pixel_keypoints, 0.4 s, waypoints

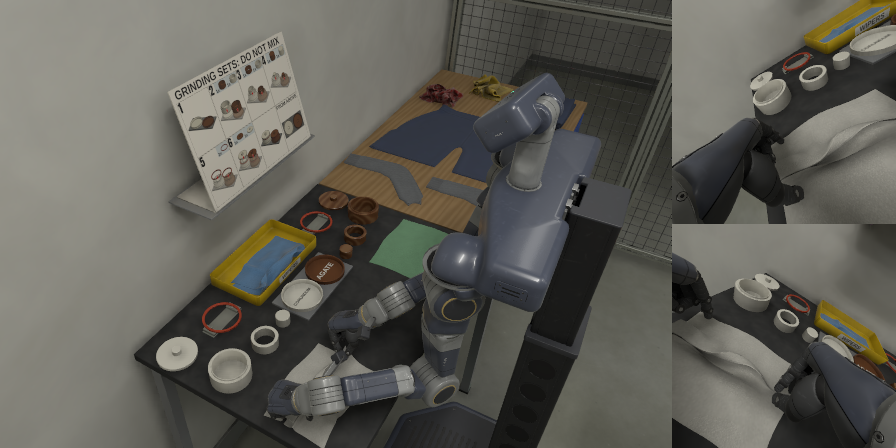R 8 319 1397, -10 86 51, -88 -32 36, 0, tips 14 29 124, 18 43 123, 6 45 63, -10 43 56, -22 42 51. L -98 424 1287, 6 67 74, 87 32 -37, 48, tips 15 -5 125, 15 -92 127, 7 -44 75, -10 -40 66, -21 -40 59. Base. Camera 1170, 1 -78 -63

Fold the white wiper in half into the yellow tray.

R507633500t505534486i505474482m500500500r499499500l500500500 L451738499466780502450767496t500486500i500514498m500499499r500500500l500500499 B500500500
